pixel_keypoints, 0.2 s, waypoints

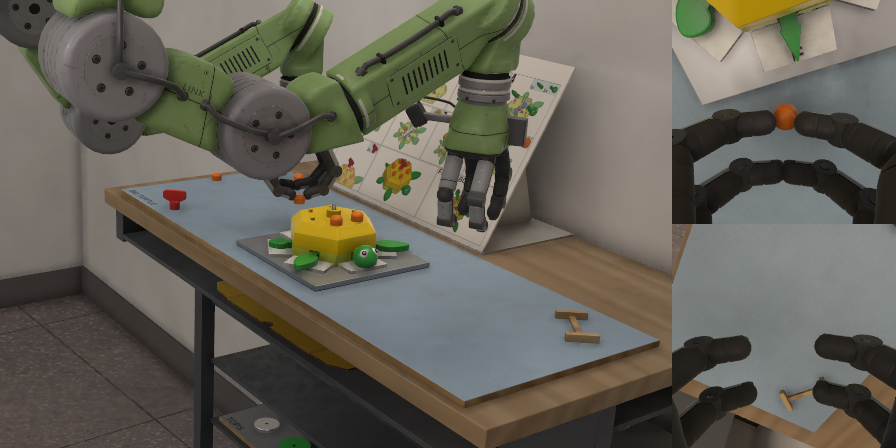R 161 0 1276, -5 95 31, 38 -27 88, 40, tips 19 -28 131, 18 28 131, -18 28 131, -18 -28 131. L -59 -41 1601, -4 95 31, -96 5 -28, 11, tips 18 14 131, 18 -13 131, -18 -7 128, -18 6 128. Base. Camera 522, 5 -95 -31

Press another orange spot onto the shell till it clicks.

R643352500628508501640490498t500500500i500500500m500500500r500500500 L478322477469444479482443476t500492496i500512494m500505497r500495497 B500500500
